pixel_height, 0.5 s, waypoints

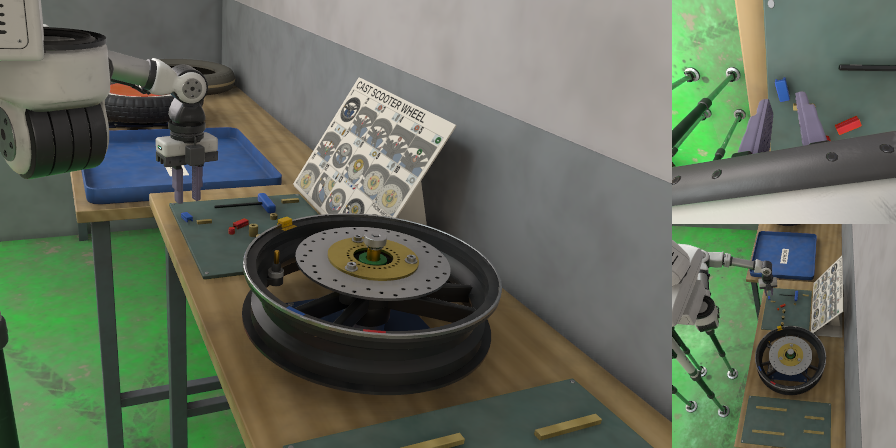R -260 488 1208, 0 100 0, 80 0 60, 27. Base. Camera 541, 3 40 92, 100 -8 0

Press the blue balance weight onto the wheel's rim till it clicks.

R187200041500500500500
